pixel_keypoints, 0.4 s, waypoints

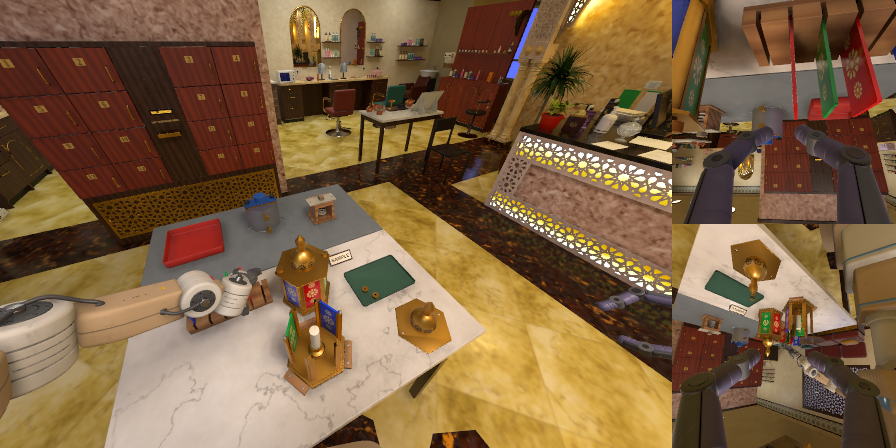R 503 175 399, -77 28 57, -33 59 -73, 50, tips 0 -34 146, 0 33 146. L -292 157 713, -28 1 96, -93 24 -28, 22, tips 0 20 146, 0 -19 147. Base. Camera 766, 0 -78 -63

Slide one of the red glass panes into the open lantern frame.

R881642500t500500500i500501499 L402578551396571536412562543t500500500i500499500 B500500500
